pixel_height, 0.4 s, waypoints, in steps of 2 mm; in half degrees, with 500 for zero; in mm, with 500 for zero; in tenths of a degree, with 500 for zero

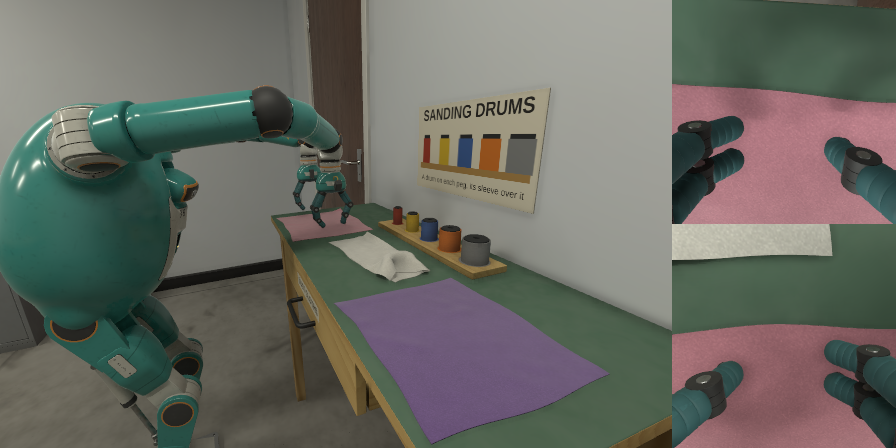R -22 256 913, -1 100 -1, -94 -2 -34, 51, tips 0 -35 145, 12 33 147, -12 33 146. L -104 255 1144, -1 100 -1, 94 1 34, 51, tips 0 35 145, 12 -33 146, -12 -33 146. Base. Camera 1160, -1 28 96, 100 5 0

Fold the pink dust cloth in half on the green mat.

R332228438500500500501t500500500i500500500m500500500 L311210439500500500501t500500500i500499500m500500500
